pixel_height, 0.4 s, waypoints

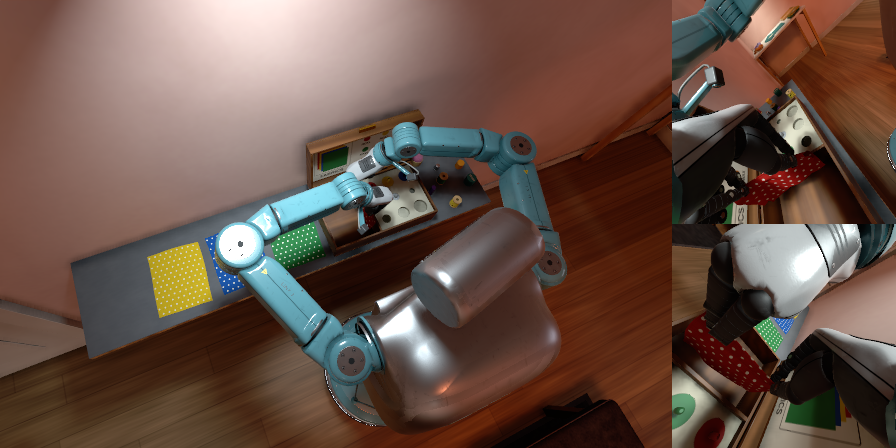R 140 981 542, -9 97 20, -91 0 -41, 0, tips 13 32 124, 21 42 122, 6 45 63. L 196 979 448, 0 100 1, -86 0 -50, 0, tips 14 -37 125, 17 -51 125, 6 -44 65. Base. Camera 1136, 8 92 38, 100 -9 0

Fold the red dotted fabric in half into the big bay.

R354184122500501500500t504512497i498492496m500500500 L374213125503498502500t502489497i502509496m500500500 B500500500
